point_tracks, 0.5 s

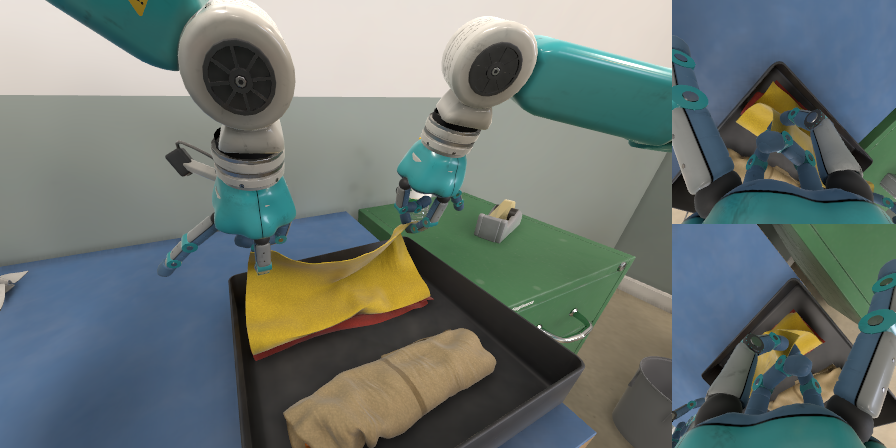R 110 -4 393, -15 71 68, 37 68 -63, 0, tips 0 -3 119, 98 0 106, 0 9 124, 17 0 79. L -97 43 322, -15 71 68, -38 -68 63, 0, tips 0 4 120, 98 0 107, 0 -9 123, 17 0 79. Base. Head -26 26. Camera 292, 0 -90 -44
0: (440.4, 149.4, 0.311)
1: (403.2, 216.0, 0.399)
2: (410.3, 224.8, 0.387)
3: (0.000, -0.003, 0.119)
4: (0.098, 0.000, 0.106)
5: (0.000, 0.009, 0.124)
6: (0.017, 0.000, 0.079)
10: (250.9, 177.0, 0.240)
11: (256.8, 250.8, 0.328)
12: (259.7, 262.9, 0.316)
13: (0.000, 0.004, 0.120)
14: (0.098, 0.000, 0.107)
15: (0.000, -0.009, 0.123)
16: (0.017, 0.000, 0.079)
base: (0.000, 0.000, 0.000)
head: (-0.449, 0.450)

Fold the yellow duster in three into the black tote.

0: (438.4, 150.8, 0.314)
1: (401.8, 216.5, 0.403)
2: (408.9, 225.3, 0.390)
3: (0.000, 0.001, 0.117)
4: (0.097, 0.000, 0.106)
5: (0.000, 0.003, 0.120)
10: (251.1, 178.5, 0.242)
11: (256.8, 251.3, 0.331)
12: (259.8, 263.3, 0.318)
13: (0.000, 0.000, 0.118)
15: (0.000, -0.003, 0.120)
head: (-0.448, 0.449)
